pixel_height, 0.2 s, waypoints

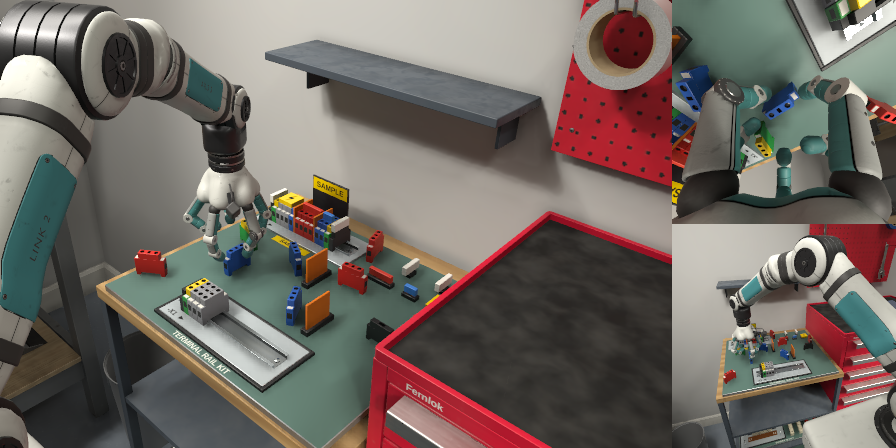R -167 584 926, 0 100 0, -75 0 66, 44, tips 0 -37 147, 38 -12 147, 16 22 108, -16 22 108, -39 -12 147. Base. Camera 650, 1 50 86, 100 -3 0

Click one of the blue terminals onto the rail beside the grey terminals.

R232242064500499500501t500500500i500500500m500500500r500500500l500500500 B500500500
